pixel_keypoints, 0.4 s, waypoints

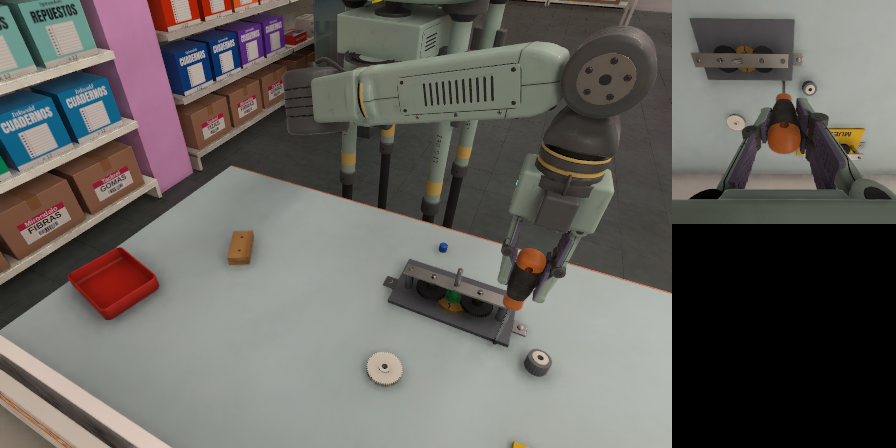R 237 64 493, -3 82 58, 89 28 -36, 30. Base. Camera 520, 0 -78 -63

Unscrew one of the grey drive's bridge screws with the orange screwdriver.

R720455507679567507695574529 B500500500
